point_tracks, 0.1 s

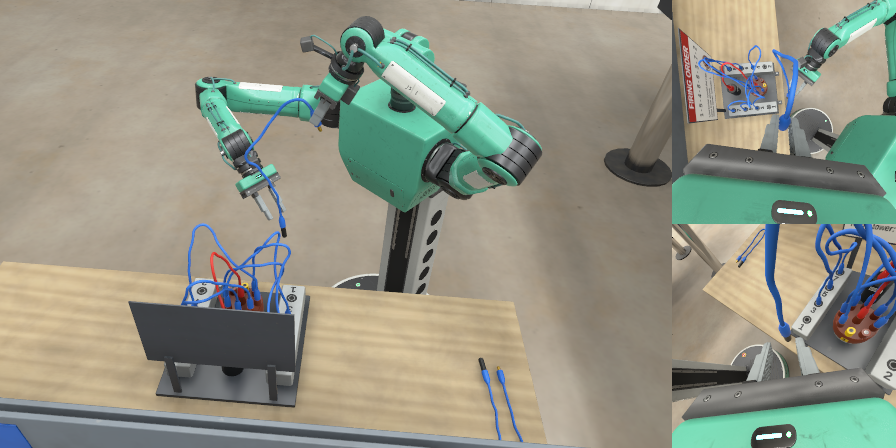R -167 -33 1468, 48 87 12, -76 49 -42, 34. L -40 -235 1163, -44 57 69, 33 -62 71, 15. Base. Camera 1219, 4 -75 -66
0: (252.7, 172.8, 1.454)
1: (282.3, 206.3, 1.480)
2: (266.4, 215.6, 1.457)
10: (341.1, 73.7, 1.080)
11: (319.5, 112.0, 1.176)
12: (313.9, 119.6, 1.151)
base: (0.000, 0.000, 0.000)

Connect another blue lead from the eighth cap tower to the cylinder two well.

0: (253.4, 172.5, 1.455)
1: (282.7, 206.4, 1.480)
2: (266.5, 215.5, 1.457)
10: (341.2, 73.7, 1.080)
11: (318.3, 113.5, 1.170)
12: (315.1, 117.9, 1.156)
